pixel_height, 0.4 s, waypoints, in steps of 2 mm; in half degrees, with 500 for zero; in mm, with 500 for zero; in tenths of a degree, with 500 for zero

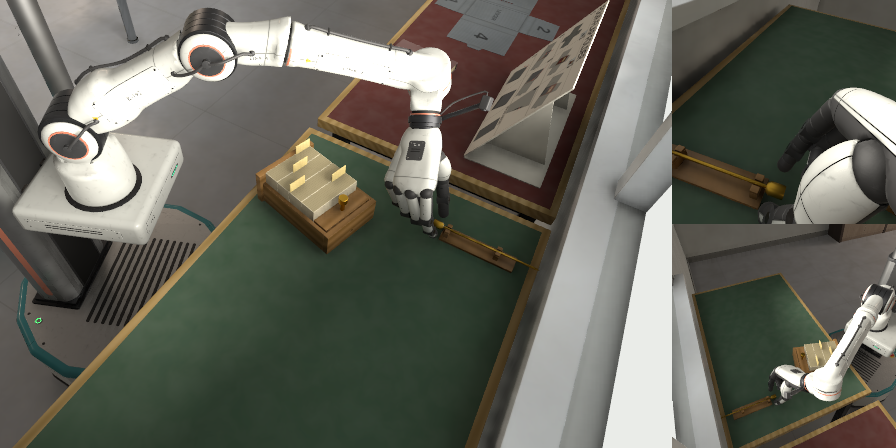R 262 770 623, 37 91 -21, -49 0 -87, 23, tips 21 35 177, 22 98 178, 8 61 105, -14 57 94, -30 55 85. Base. Camera 1567, 5 79 61, 100 -7 0

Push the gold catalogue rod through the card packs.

R435222393500500500501t500500500i500500500m500500500r500500500l500500500 B500500500
